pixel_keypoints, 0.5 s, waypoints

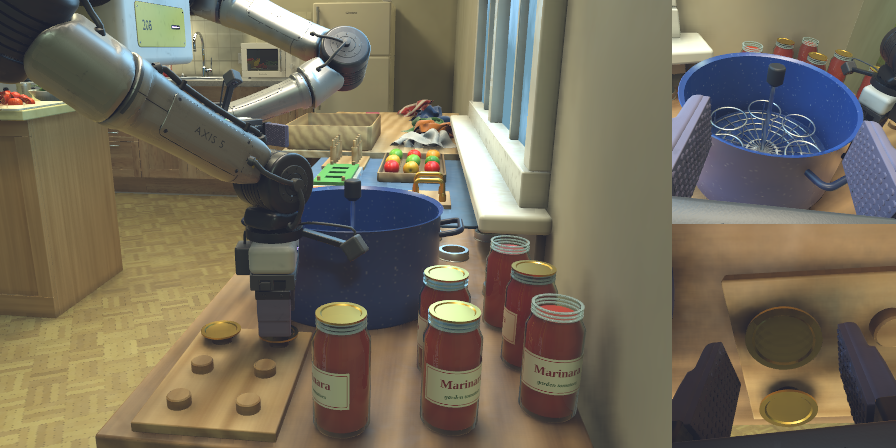R -74 114 768, 0 96 28, 0 28 -96, 65. L -128 -146 1036, 74 18 -64, -67 21 -71, 86. Base. Camera 378, 0 -96 -28

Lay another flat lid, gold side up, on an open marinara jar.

R438517507444635495439668519 L382362500 B500500500
